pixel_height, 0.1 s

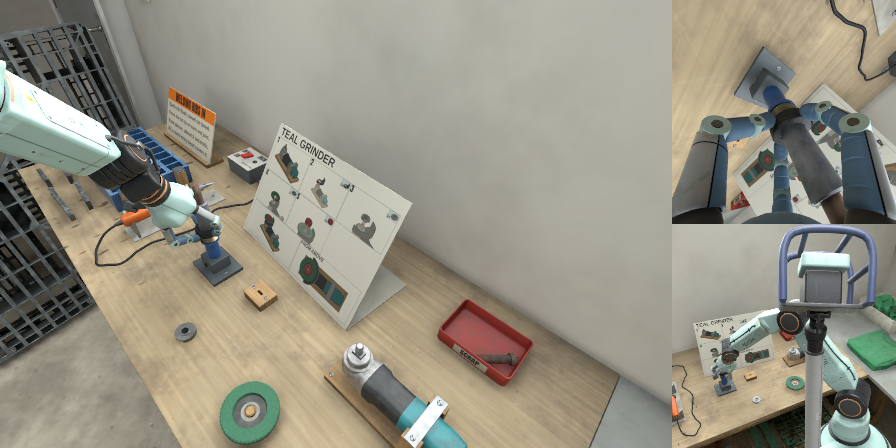R -286 536 588, 25 91 34, 54 -42 73, 38, tips 0 -19 141, 28 12 145, -29 12 145. Base. Camera 664, 1 66 75, 100 -1 0

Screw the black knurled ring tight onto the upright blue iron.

R200229129501546500485t500513493i459488476m540484475 B500500500
